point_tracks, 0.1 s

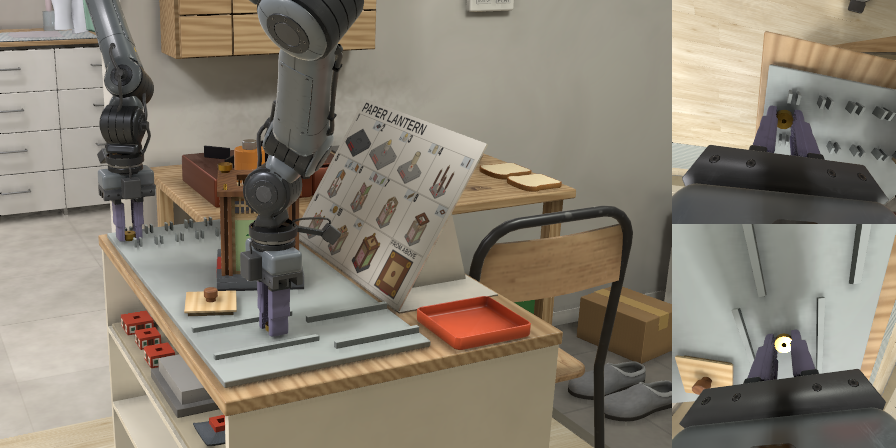R -92 147 1411, -1 95 30, 49 27 -83, 22. L -391 16 1800, -1 95 31, 90 -12 42, 22. Base. Camera 1362, 2 -95 -31
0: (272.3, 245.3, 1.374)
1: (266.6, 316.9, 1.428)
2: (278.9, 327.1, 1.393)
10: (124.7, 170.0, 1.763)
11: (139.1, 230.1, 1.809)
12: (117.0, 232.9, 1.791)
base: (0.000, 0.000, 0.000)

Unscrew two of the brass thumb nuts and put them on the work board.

0: (272.8, 246.2, 1.375)
1: (265.2, 316.1, 1.434)
2: (281.4, 329.5, 1.388)
10: (124.5, 171.0, 1.762)
11: (142.5, 230.5, 1.811)
12: (113.5, 234.3, 1.788)
